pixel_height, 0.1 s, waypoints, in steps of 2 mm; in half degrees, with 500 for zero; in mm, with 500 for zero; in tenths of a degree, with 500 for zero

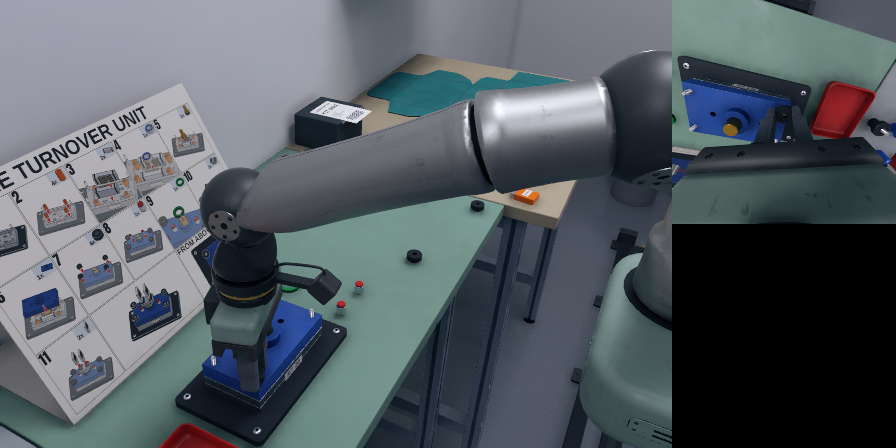R -89 537 512, 0 100 0, -17 -1 -98, 22. Base. Camera 1467, 1 54 84, 100 -1 0

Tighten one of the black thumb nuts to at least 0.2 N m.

R253370464501500500478 B500499500
